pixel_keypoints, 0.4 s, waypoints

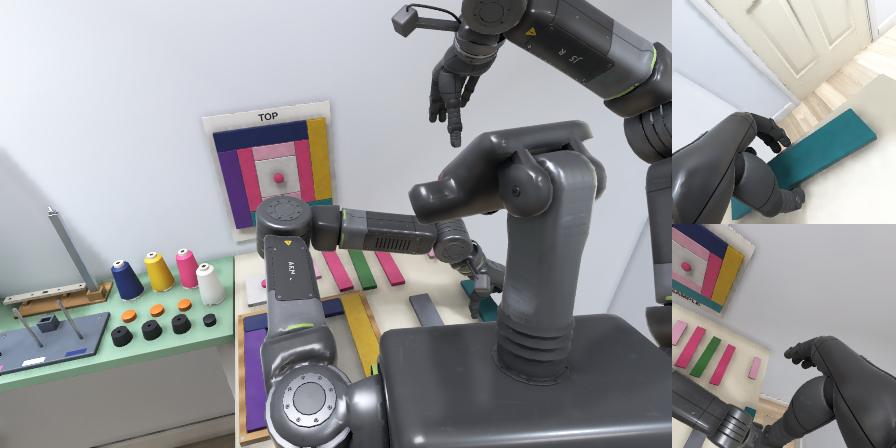R 179 -159 636, 7 84 54, -3 -54 84, 96, tips 15 -12 123, 21 106 124, 4 106 125, -13 107 122, -28 104 102. L 327 183 821, 7 84 55, -99 13 -8, 54, tips 15 -12 124, 24 -81 125, 6 -81 125, -10 -40 66, -21 -39 59. Base. Camera 640, -7 -83 -55

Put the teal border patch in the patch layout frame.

R614235500618373500599337500 L663562500641631501667625499t500495499i499506500m500506499r500500499l500500499 B500500500
